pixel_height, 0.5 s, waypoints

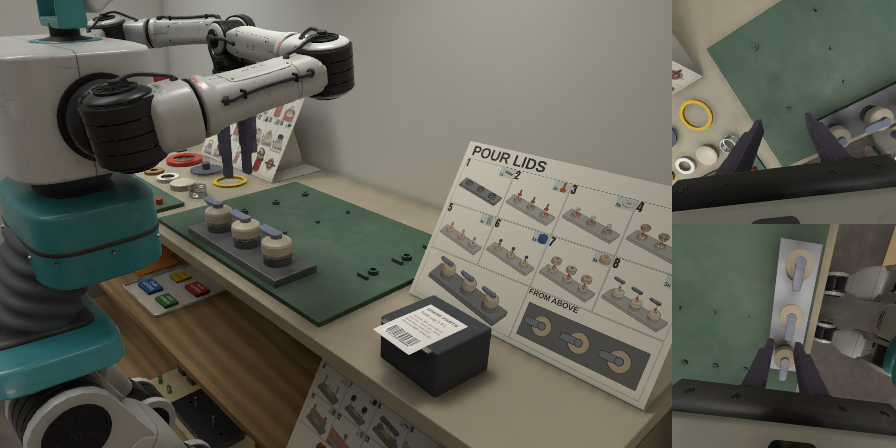R -204 346 1118, -1 100 1, -76 0 -65, 33. L -213 345 1325, 0 100 0, 36 0 -93, 70. Base. Camera 528, 0 39 92, 100 1 0

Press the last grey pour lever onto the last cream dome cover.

R249157213499500500500 B500500500
